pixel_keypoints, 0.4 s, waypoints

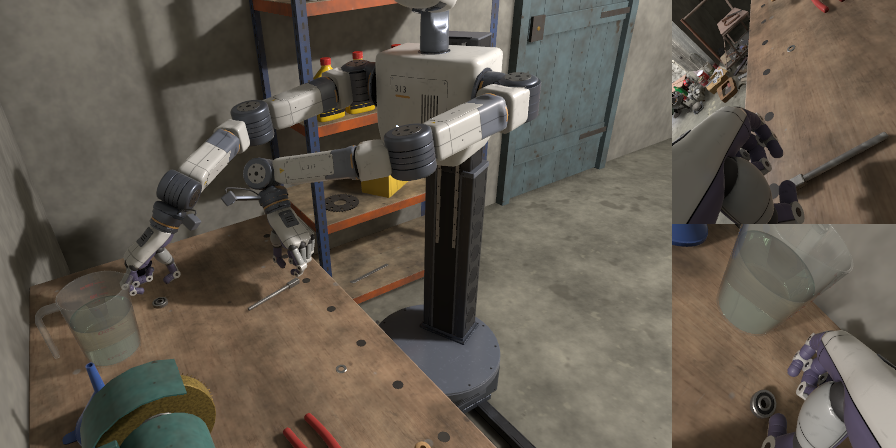R -389 141 1067, 6 87 49, -80 33 -49, 27, tips 16 18 106, 16 75 108, 6 44 74, -10 40 66, -22 39 59. L -103 106 1086, -2 91 41, -66 -32 68, 14, tips 17 -26 106, 17 -68 107, 6 -44 74, -10 -40 66, -21 -39 60. Base. Camera 1015, -7 -87 -49

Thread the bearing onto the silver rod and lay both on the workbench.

R311551521t500500500i500500500m500500500r500500500l500500500 L455521521452589518460597522t500501500i500500500m500500500r500500500l500500500 B500500500
